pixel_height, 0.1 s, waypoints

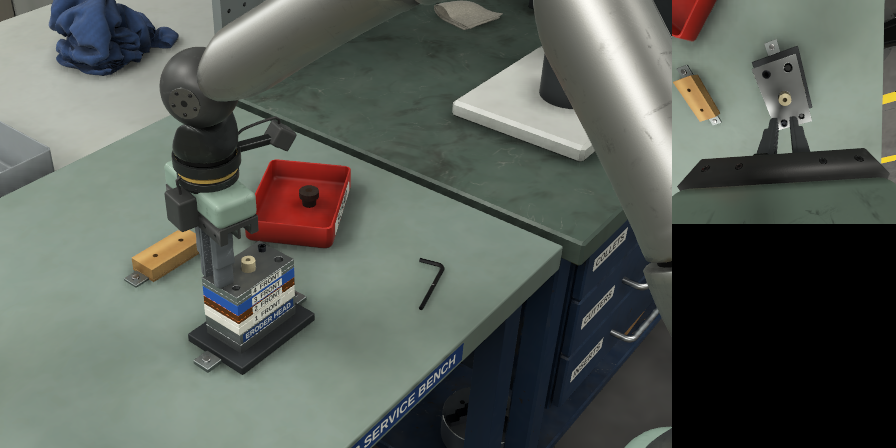R -131 634 812, 0 100 0, 61 0 -80, 16. Camera 741, 0 58 82, 100 0 0

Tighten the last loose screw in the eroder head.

R216268108500467500500
